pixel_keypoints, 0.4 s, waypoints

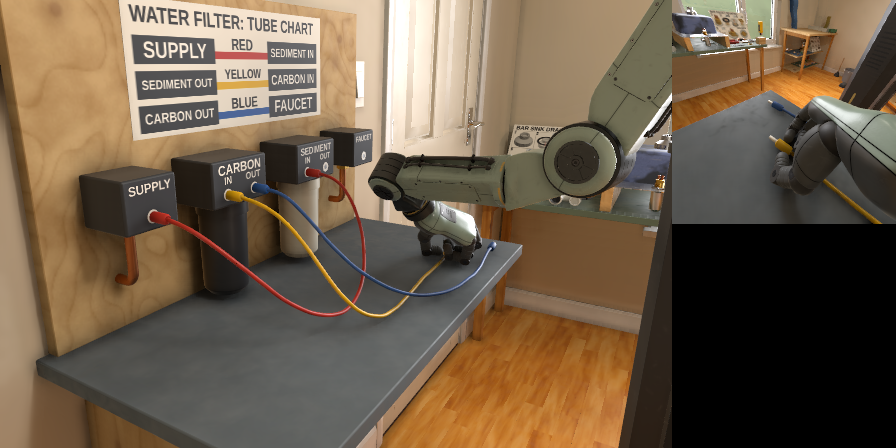R 236 69 1146, 5 71 70, 99 4 -10, 10, tips 23 36 128, 23 77 131, 8 52 89, -13 49 79. Base. Camera 1251, 0 -96 -29

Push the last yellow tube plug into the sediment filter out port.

R616488500605548500615548501t499505500i501491500m500500500r500500499 B500500500
